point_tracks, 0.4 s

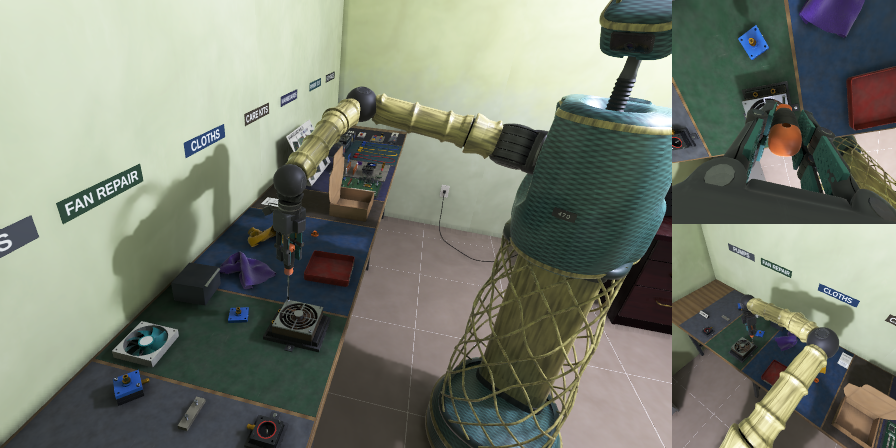R -137 88 1122, -7 88 48, 66 -32 68, 31. Base. Camera 858, 6 -87 -48
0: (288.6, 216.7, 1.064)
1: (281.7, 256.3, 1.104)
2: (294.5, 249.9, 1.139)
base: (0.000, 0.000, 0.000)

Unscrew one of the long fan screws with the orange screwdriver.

0: (288.4, 216.9, 1.067)
1: (288.2, 255.1, 1.115)
2: (288.2, 251.4, 1.132)
